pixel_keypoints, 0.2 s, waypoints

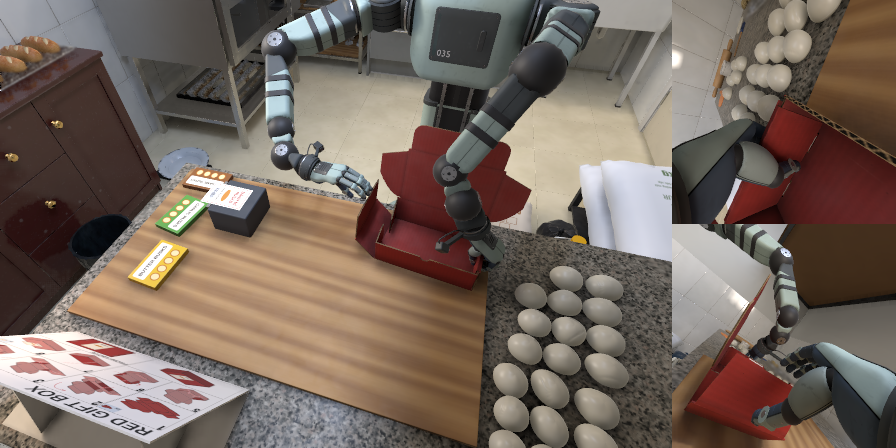R 54 -78 906, 71 61 34, 50 -9 -86, 65, tips 13 0 105, 17 78 105, 4 78 105, -11 79 102. L 334 93 886, 0 47 89, -87 -44 23, 3, tips 13 -32 103, 18 -48 105, 5 -47 104, -10 -45 102. Base. Camera 1514, -2 -67 -75

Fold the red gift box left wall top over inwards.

R486401500512456503532446496t500500500i500500500m500500500r500500500 L659528504636556503642561505t502463476i498525486m500510495r501506497 B500500500
